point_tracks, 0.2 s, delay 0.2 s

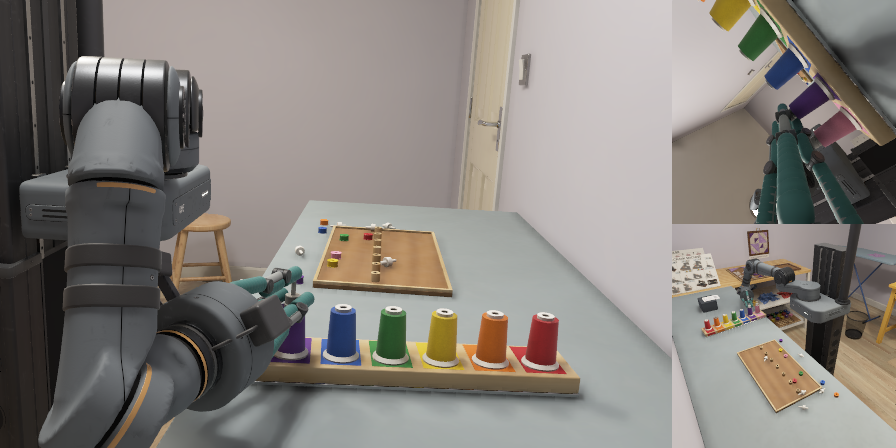R -50 75 708, 37 -18 91, -5 98 21, 21. Base. Camera 335, 5 -97 -22
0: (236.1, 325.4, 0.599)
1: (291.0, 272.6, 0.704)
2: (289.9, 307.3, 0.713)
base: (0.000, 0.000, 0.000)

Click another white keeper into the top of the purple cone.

0: (236.6, 320.2, 0.598)
1: (291.1, 277.1, 0.705)
2: (290.5, 294.6, 0.709)
